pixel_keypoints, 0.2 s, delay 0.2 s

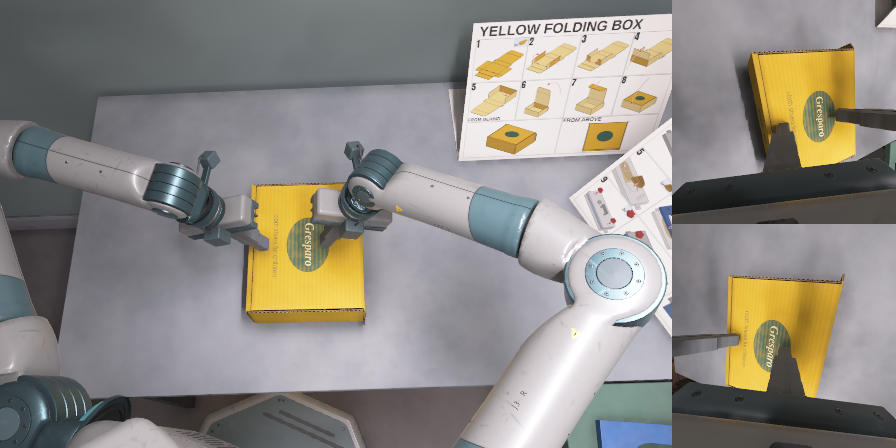R -18 28 1031, -30 36 88, 95 11 28, 0. L -142 37 1044, 40 34 85, 92 -16 -37, 0. Base. Camera 1080, -3 -38 -93

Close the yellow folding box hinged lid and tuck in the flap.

R512476476484513478498514480 L385488481427520483418522483 B500500500
